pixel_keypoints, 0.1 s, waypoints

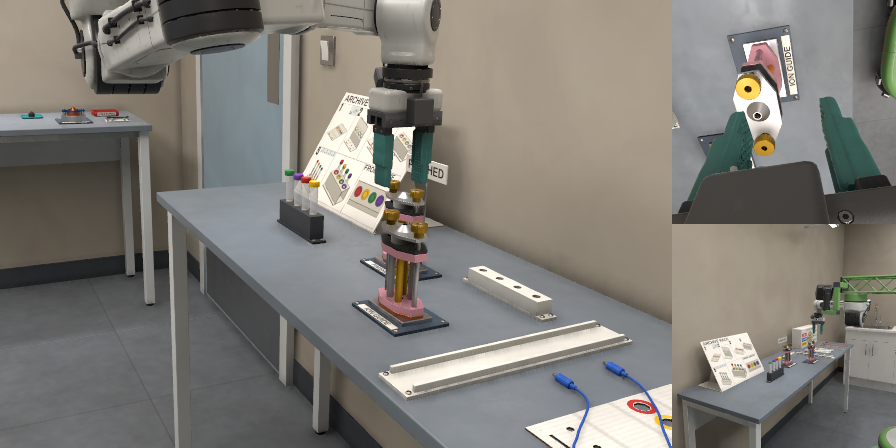R 94 -69 1016, -3 96 28, -87 11 -47, 52. Base. Camera 1277, 3 -96 -27

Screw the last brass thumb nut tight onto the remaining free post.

R577295439597425446544433434 B500499500
